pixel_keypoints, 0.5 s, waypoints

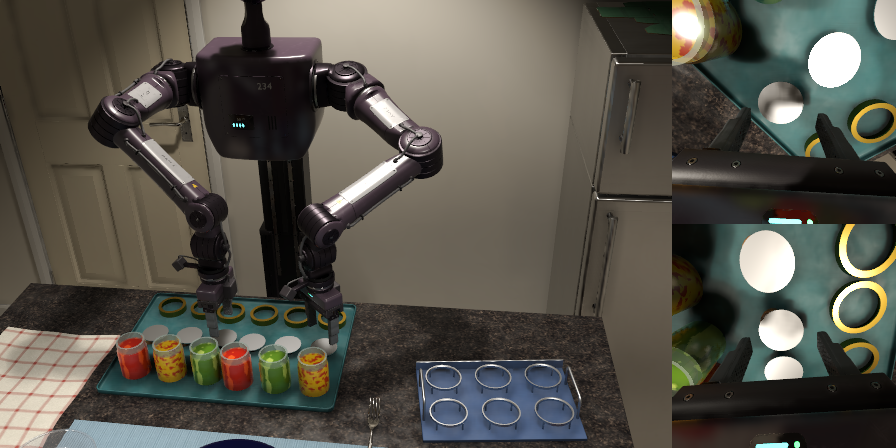R -268 226 1720, 5 87 50, 25 -49 84, 75. L -31 240 1675, 5 87 50, -58 -38 72, 75. Base. Camera 1101, -4 -87 -49

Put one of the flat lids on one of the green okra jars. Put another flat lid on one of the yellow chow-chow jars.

R381600509379682509394644509 L484613509 B500500500
